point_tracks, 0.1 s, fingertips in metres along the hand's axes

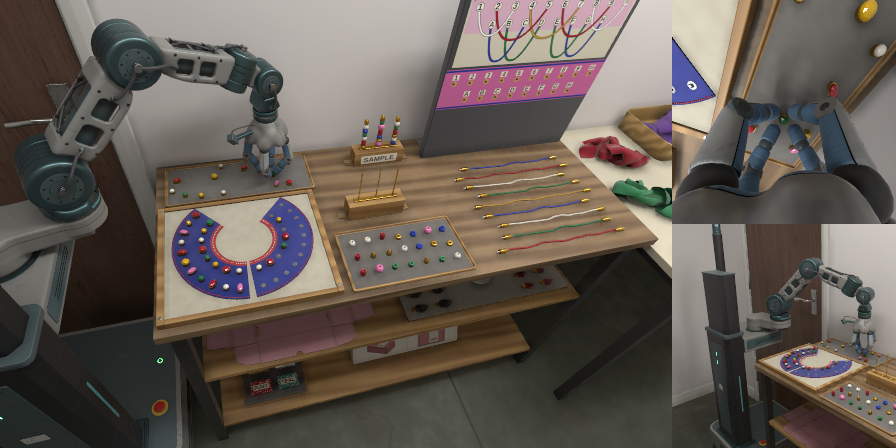R -182 -154 1129, -7 67 74, 6 -74 67, 22, tips 0 -21 158, 21 0 157, 0 20 157, -21 0 158. Base. Camera 787, 7 -67 -74
0: (265.5, 129.4, 1.040)
1: (266.6, 171.4, 1.115)
2: (269.2, 161.4, 1.143)
3 thumb: (0.000, -0.021, 0.158)
4 index: (0.021, 0.000, 0.157)
5 middle: (0.000, 0.020, 0.157)
6 ring: (-0.021, 0.000, 0.158)
base: (0.000, 0.000, 0.000)

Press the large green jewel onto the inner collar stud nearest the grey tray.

0: (268.2, 131.1, 1.047)
1: (269.2, 172.5, 1.123)
2: (271.9, 162.5, 1.151)
5 middle: (0.000, 0.021, 0.157)
